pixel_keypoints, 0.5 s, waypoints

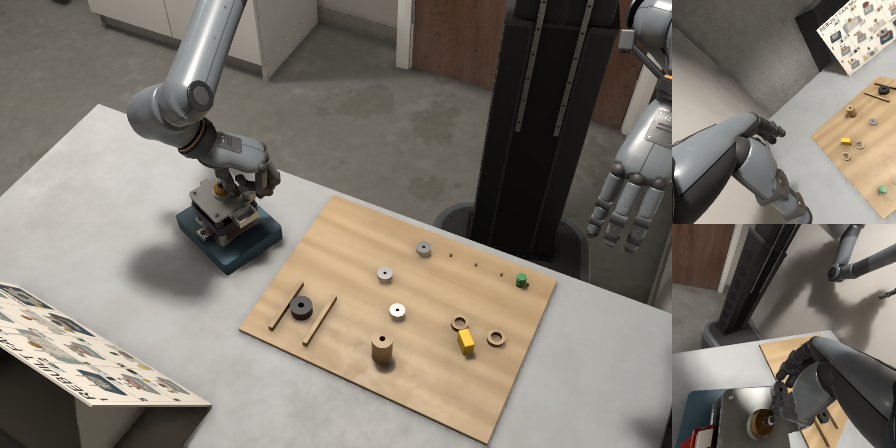R -144 -60 1250, 4 64 77, 99 -10 3, 23, tips 14 26 123, 25 66 125, 6 65 124, -13 40 64. L 356 -28 946, 3 64 77, 56 -65 52, 96, tips 17 13 122, 29 -106 123, 6 -107 125, -18 -107 121. Base. Camera 1038, -3 -64 -77

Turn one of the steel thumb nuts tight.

R402366501405448499419441503t503511498i500492498m500495499r500500501 L809360500798422500765510500 B500500500
